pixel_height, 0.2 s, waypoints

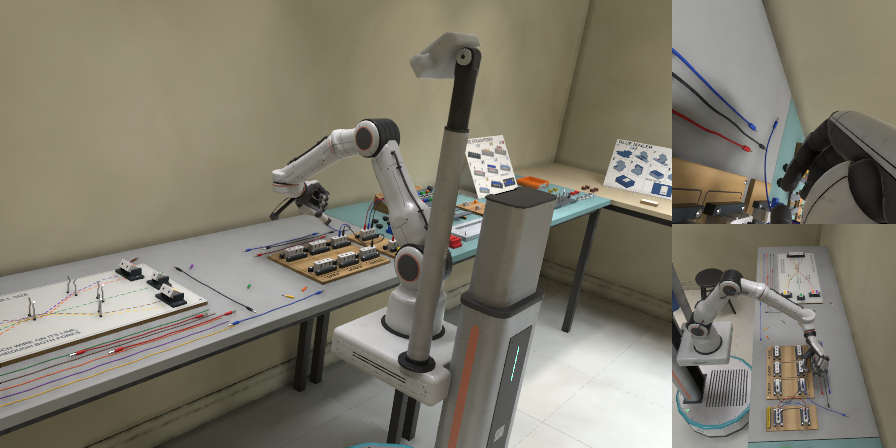R 50 688 2166, 77 60 22, -28 0 96, 6, tips 24 47 155, 25 87 157, 9 62 105, -14 57 94, -30 56 85. Base. Camera 785, 4 31 95, 99 -12 0

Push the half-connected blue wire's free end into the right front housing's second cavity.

R324219095498514511499t499501500i500500500m500500500r500500500l500500500 B500500500
